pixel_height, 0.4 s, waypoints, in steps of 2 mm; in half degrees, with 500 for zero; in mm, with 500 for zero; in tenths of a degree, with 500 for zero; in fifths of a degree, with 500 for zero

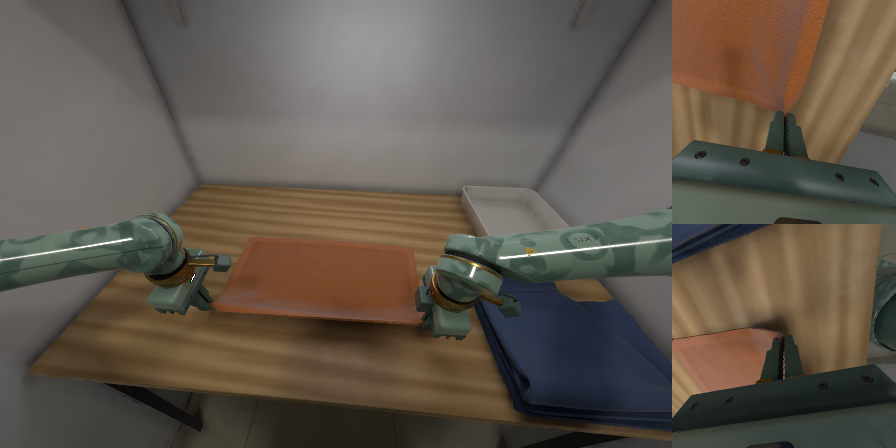R 185 466 234, 0 99 10, -9 10 -99, 4. L -279 468 277, 2 99 10, -9 10 -99, 4. Base. Head 5 41. Camera 1309, 0 66 75, 100 0 0

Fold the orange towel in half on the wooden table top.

R430304436500500499498 L204286436500500500500 B500500500 E501500
